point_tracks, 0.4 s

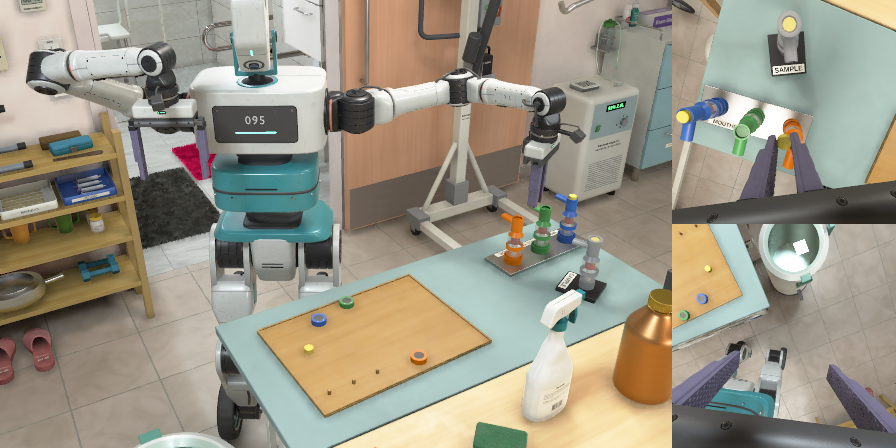R -361 -114 1562, 2 87 50, -100 0 4, 128. L 502 -62 1762, 1 87 50, -55 42 -72, 20. Base. Camera 1030, -2 -87 -50
0: (165.9, 121.5, 1.502)
1: (206.4, 171.7, 1.558)
2: (141.0, 172.1, 1.565)
10: (540.1, 154.9, 1.702)
11: (531.1, 201.6, 1.747)
12: (536.6, 195.3, 1.776)
base: (0.000, 0.000, 0.000)

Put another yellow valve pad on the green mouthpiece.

0: (165.9, 121.6, 1.502)
1: (206.3, 171.8, 1.558)
2: (140.9, 172.2, 1.565)
10: (552.9, 151.2, 1.754)
11: (544.3, 196.4, 1.800)
12: (549.0, 190.8, 1.827)
